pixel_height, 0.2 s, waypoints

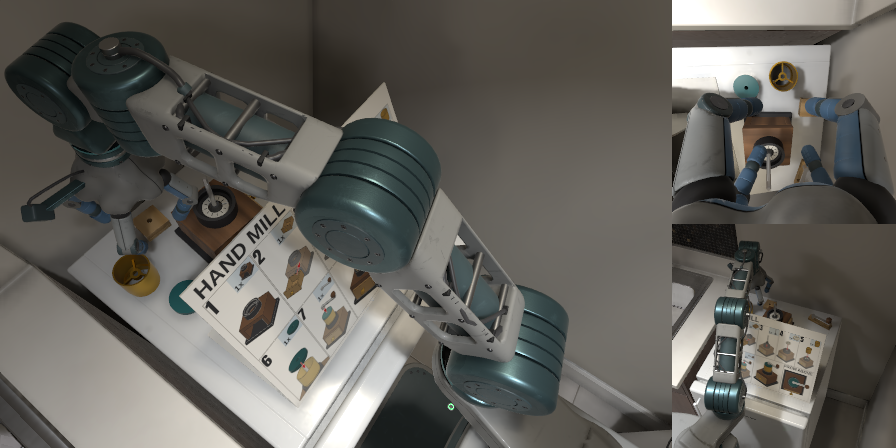R -259 524 305, -13 99 5, -13 -6 99, 81, tips 0 -50 157, 50 0 157, 0 50 157, -50 0 157. Base. Camera 696, 4 87 49, 100 -5 0

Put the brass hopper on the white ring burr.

R127237137504495505501t500500500i500500500m500500500r500500500
